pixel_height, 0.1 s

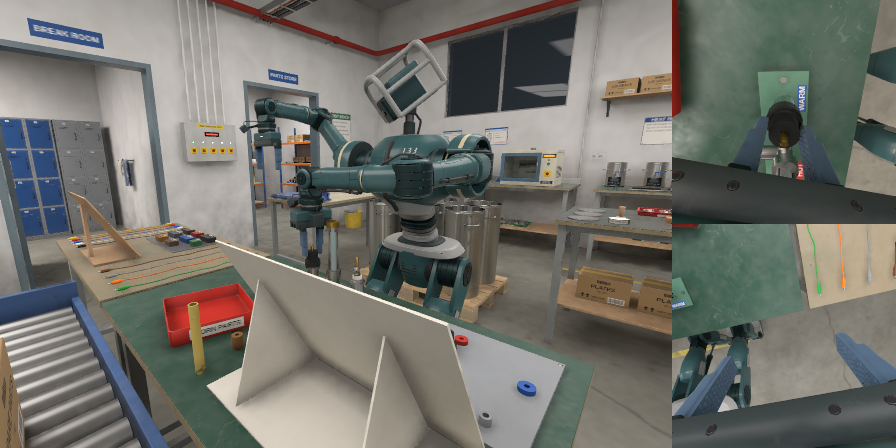R -251 32 1217, 0 100 0, -72 0 70, 110. L -73 265 896, 0 100 1, 85 0 52, 35. Base. Camera 395, 0 20 98, 100 2 0

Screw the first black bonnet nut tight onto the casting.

L311250130500500500484 B500500500
